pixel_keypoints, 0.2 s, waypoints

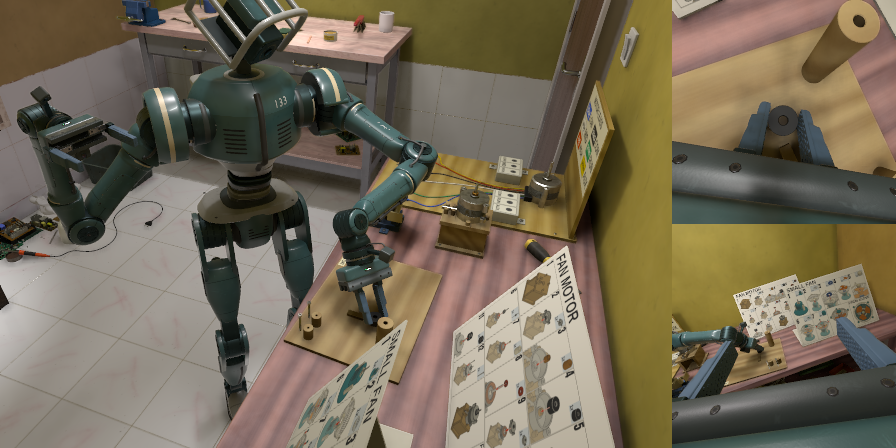R -438 -136 913, 84 38 -38, -53 49 -69, 110. L 86 199 1050, 26 96 6, -86 26 -44, 31. Base. Camera 804, 3 -82 -57

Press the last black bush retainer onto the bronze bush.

R231363500 L531535503539618506554608503 B500500500
